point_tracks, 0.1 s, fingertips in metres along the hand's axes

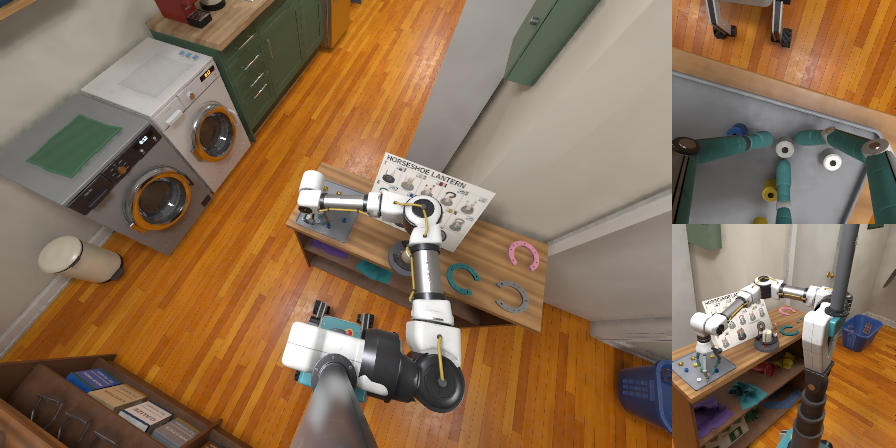R -79 -13 1094, 0 42 91, -80 -55 26, 28, tips 0 -20 199, 18 10 199, -18 10 200. Base. Camera 1013, 0 -42 -91
0: (315.3, 207.4, 0.986)
1: (321.5, 223.1, 1.088)
2: (313.2, 217.3, 1.101)
3 thumb: (0.000, -0.020, 0.199)
4 index: (0.018, 0.010, 0.199)
5 middle: (-0.018, 0.010, 0.200)
base: (0.000, 0.000, 0.000)

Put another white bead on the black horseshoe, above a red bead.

0: (315.4, 207.8, 0.989)
1: (321.6, 223.4, 1.092)
2: (313.3, 217.5, 1.104)
4 index: (0.017, 0.010, 0.199)
5 middle: (-0.018, 0.010, 0.199)
